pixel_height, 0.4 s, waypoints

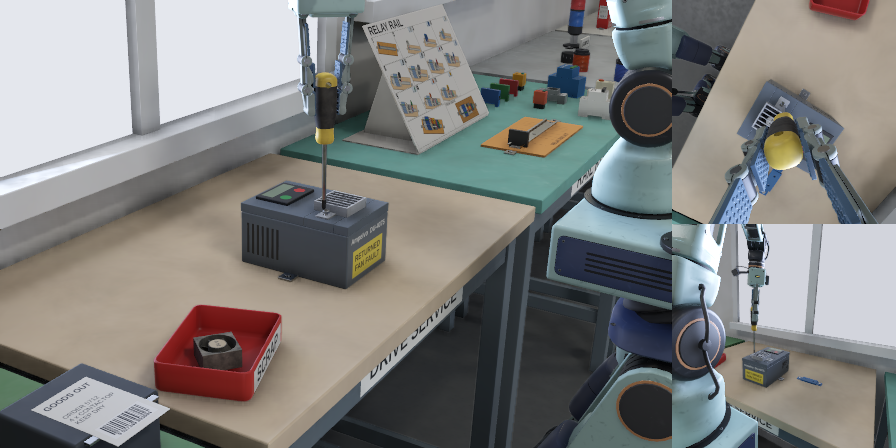R -7 315 1293, 1 100 -3, -96 0 -28, 31. Base. Camera 593, 1 36 93, 100 -3 0

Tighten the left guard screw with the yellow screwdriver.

R326097280500500500492 B500500500
